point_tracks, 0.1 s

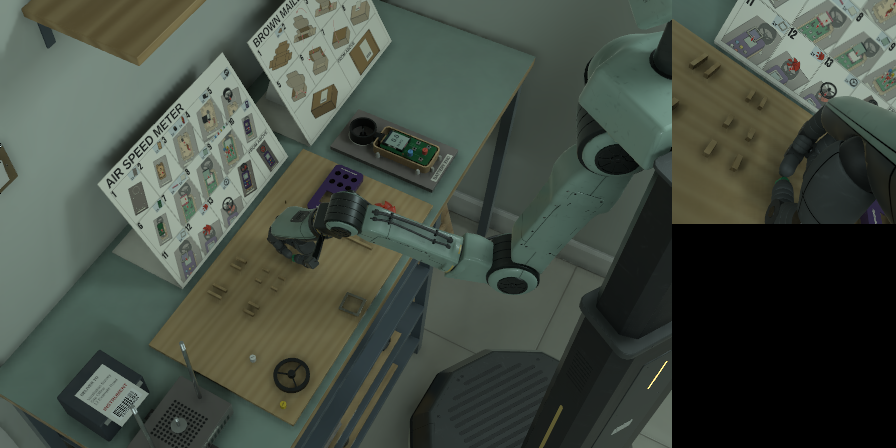R -90 72 1789, 1 59 81, -82 -46 35, 0, tips 23 42 129, 25 67 131, 8 53 80, -13 49 72. Base. Camera 2288, -1 -59 -81
0: (289.9, 223.7, 1.692)
1: (296.9, 258.8, 1.786)
2: (289.4, 254.4, 1.793)
3: (0.023, 0.042, 0.129)
4: (0.025, 0.067, 0.131)
5: (0.008, 0.053, 0.080)
6: (-0.013, 0.049, 0.072)
base: (0.000, 0.000, 0.000)

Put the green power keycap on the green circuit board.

0: (289.7, 222.0, 1.687)
1: (296.7, 257.3, 1.781)
2: (289.2, 252.8, 1.788)
3: (0.023, 0.045, 0.127)
4: (0.026, 0.064, 0.129)
